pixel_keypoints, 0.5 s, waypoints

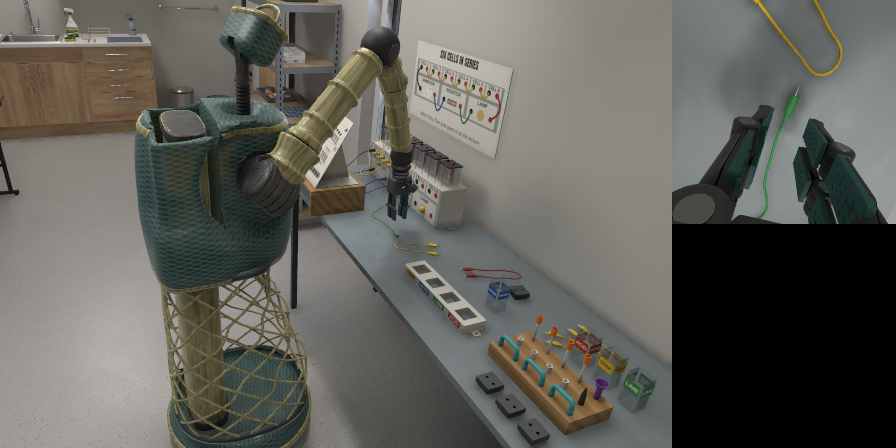R 236 -41 1974, -3 91 41, -92 14 -37, 32. Base. Camera 957, 5 -88 -46

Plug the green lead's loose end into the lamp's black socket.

R561444500565486500553489500 B500500500
